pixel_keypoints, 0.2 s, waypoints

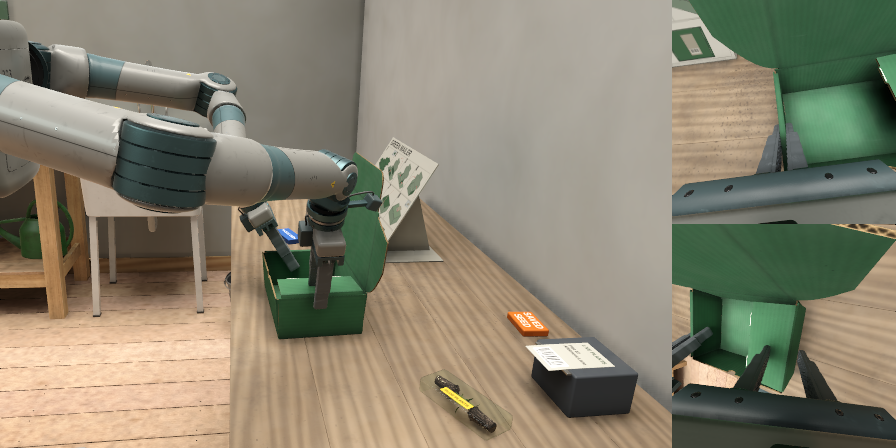R -35 127 1087, -10 80 59, 20 60 -77, 51. L -102 91 1325, 46 80 38, 22 31 -93, 9. Base. Camera 542, 5 -95 -30

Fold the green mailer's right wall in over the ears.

R484528510476581511483622507 L430496499456560502454556496 B500500500
